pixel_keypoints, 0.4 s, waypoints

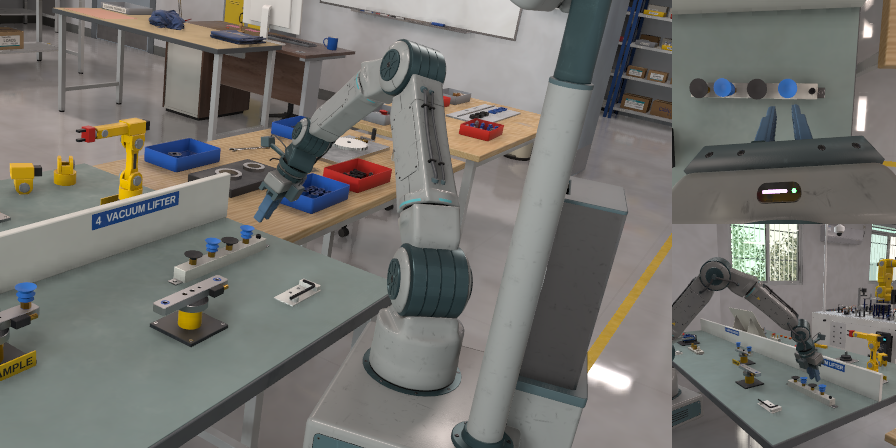R -165 -22 1713, -51 74 44, 44 -22 87, 22. Camera 717, 14 -93 -35

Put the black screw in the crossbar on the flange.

R454433519425486532439482528
